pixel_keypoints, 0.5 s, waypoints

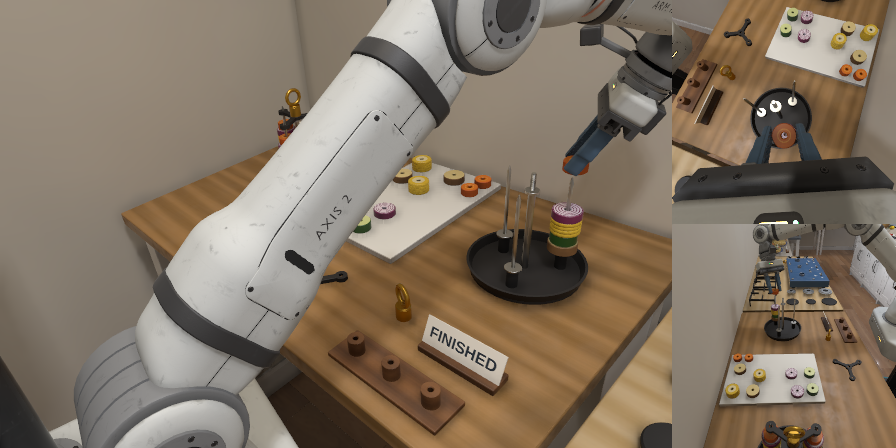R 339 -92 720, -36 68 64, 39 -52 76, 33. Base. Camera 1393, -11 -85 -52

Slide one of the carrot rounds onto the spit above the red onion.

R797323519734437521736414515 B500500500
